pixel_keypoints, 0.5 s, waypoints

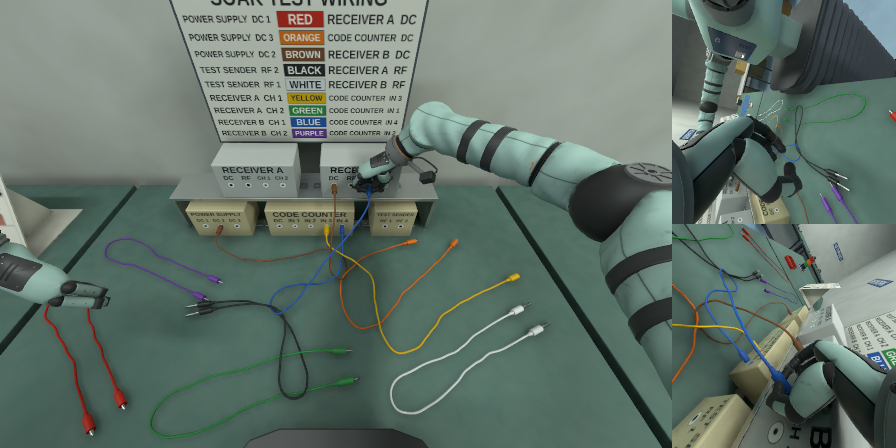R 78 -79 624, 0 51 86, -100 -1 1, 1, tips 17 29 90, 16 48 92, 6 38 53. L -352 106 381, 12 40 91, -94 -25 24, 8, tips 14 -24 90, 15 -55 92, 5 -36 62. Base. Head 0 39. Camera 553, 0 -68 -73

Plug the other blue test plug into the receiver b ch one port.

R538391513534445513528445512t501520488i504480485m500500500 L159577505257598505272608503t500500500i500500500m500500500 B500500500
